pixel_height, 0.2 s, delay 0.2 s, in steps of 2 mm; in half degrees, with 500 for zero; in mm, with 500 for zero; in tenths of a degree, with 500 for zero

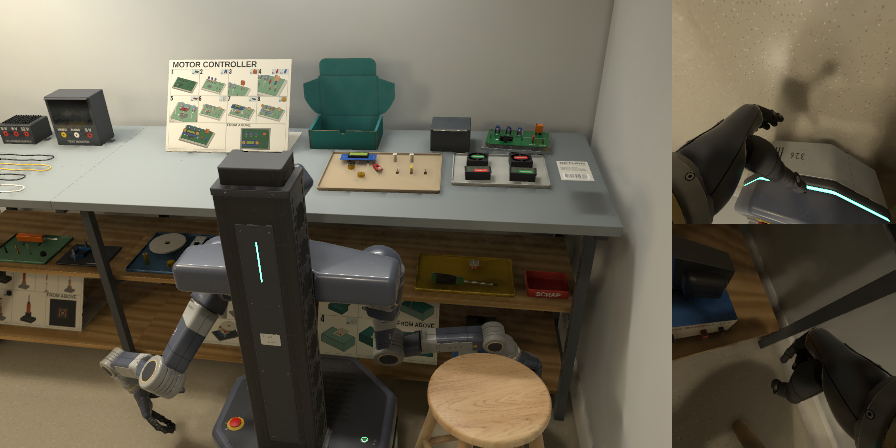R 490 1347 1325, 7 98 -16, 92 0 40, 17, tips 15 24 124, 15 70 126, 6 44 74, -10 40 66, -21 39 60. L -576 1378 1311, 92 38 8, 32 -85 42, 96, tips 15 12 123, 21 -106 124, 4 -106 125, -13 -107 122, -28 -104 102. Base. Camera 1545, -3 50 87, 100 6 0

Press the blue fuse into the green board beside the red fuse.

R518388075531523509501t500500500i499500500m500500500r500500500l500500499 L175407083500500500500 B500500500
